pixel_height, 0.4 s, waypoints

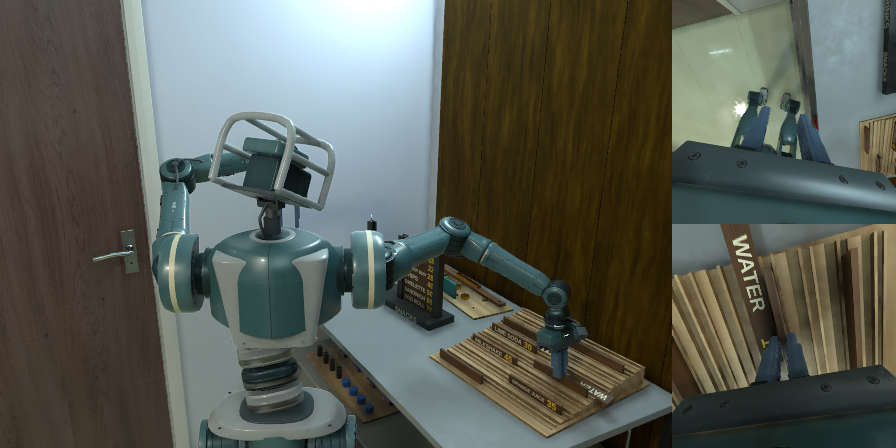R 564 859 1331, 9 99 -15, -85 0 -52, 10. L -143 549 1634, 0 100 0, 100 0 2, 36. Base. Camera 918, 0 32 95, 100 1 0

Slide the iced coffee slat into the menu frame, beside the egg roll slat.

R559370063500500500490 L288223369 B500500500
